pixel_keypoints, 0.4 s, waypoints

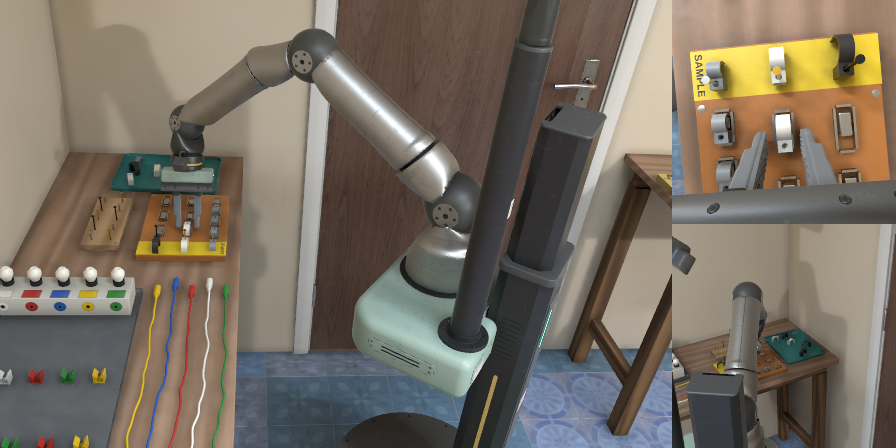R -334 -5 1511, -5 97 24, -99 -2 -12, 30. Base. Camera 866, 8 -84 -53

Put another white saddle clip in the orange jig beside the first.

R347395499357471507338471507 B500500500
